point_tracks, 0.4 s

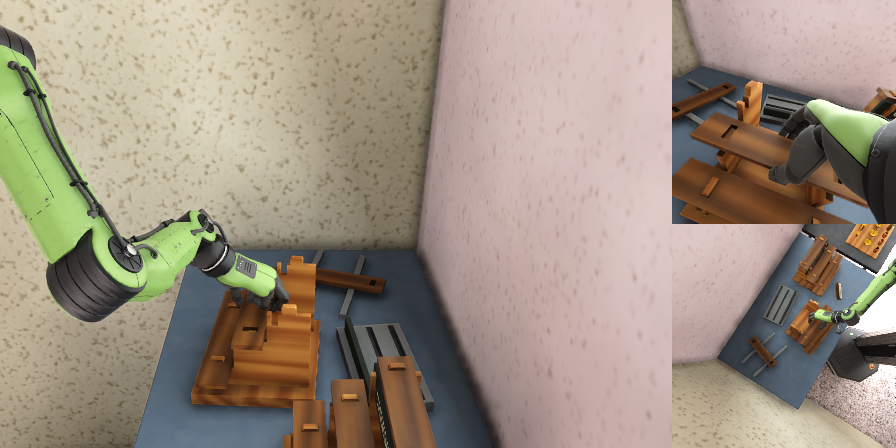R -150 150 1163, -5 69 72, 100 6 1, 48, tips 15 14 124, 24 77 125, 7 77 125, -10 43 56. Base. Camera 800, 4 -90 -44
0: (253.8, 260.9, 1.076)
1: (239.0, 300.3, 1.163)
2: (274.5, 302.4, 1.163)
3: (0.015, 0.014, 0.124)
4: (0.024, 0.077, 0.125)
5: (0.007, 0.077, 0.125)
6: (-0.010, 0.043, 0.056)
base: (0.000, 0.000, 0.000)

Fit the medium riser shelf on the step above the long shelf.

0: (253.6, 262.3, 1.077)
1: (242.5, 301.4, 1.164)
2: (270.3, 303.2, 1.164)
3: (0.018, 0.043, 0.118)
4: (0.022, 0.063, 0.123)
5: (0.005, 0.063, 0.122)
